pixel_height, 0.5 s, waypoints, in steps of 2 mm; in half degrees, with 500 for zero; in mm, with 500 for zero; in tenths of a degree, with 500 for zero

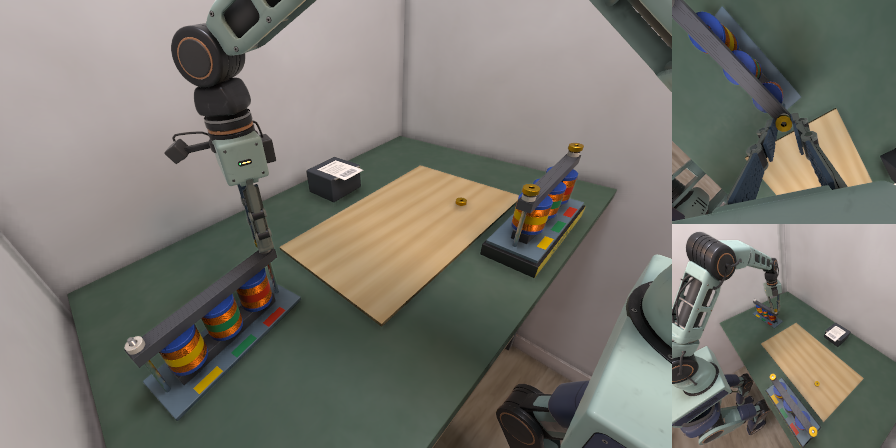R -161 321 446, 0 100 0, -44 0 90, 27. Base. Camera 1276, -5 57 82, 100 9 0

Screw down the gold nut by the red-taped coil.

R259233478500623499490 B500500500
